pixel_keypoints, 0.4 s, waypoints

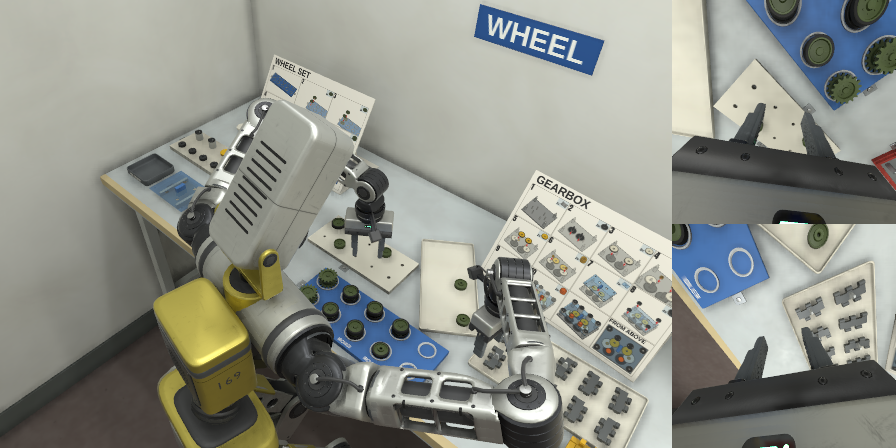R 312 244 1095, 0 73 68, 78 -43 46, 48. L 78 67 1322, 0 73 68, -99 -9 10, 51. Base. Camera 1045, 0 -73 -68

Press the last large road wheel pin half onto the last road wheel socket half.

R663621500 L506427587493478582519481582 B500500500
